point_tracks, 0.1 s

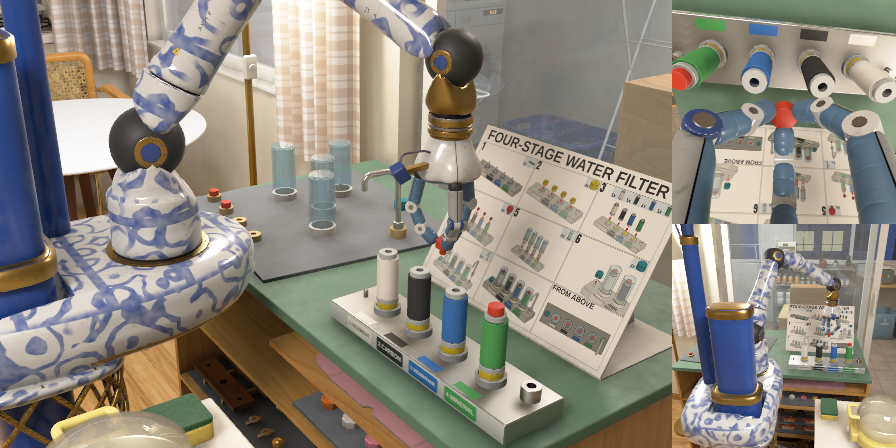R 152 17 1123, 0 92 40, -15 -39 91, 16, tips 0 -16 146, 14 8 146, -13 8 146. Base. Camera 659, -1 -92 -38
0: (447.6, 154.1, 1.075)
1: (446.5, 240.4, 1.106)
2: (439.6, 230.0, 1.139)
3: (0.000, -0.016, 0.146)
4: (0.014, 0.008, 0.146)
5: (-0.013, 0.008, 0.146)
base: (0.000, 0.000, 0.000)

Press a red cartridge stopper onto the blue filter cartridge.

0: (461.0, 172.6, 1.061)
1: (458.0, 257.5, 1.098)
2: (455.0, 250.9, 1.118)
3: (0.000, -0.007, 0.142)
4: (0.001, 0.002, 0.139)
5: (-0.001, 0.002, 0.139)
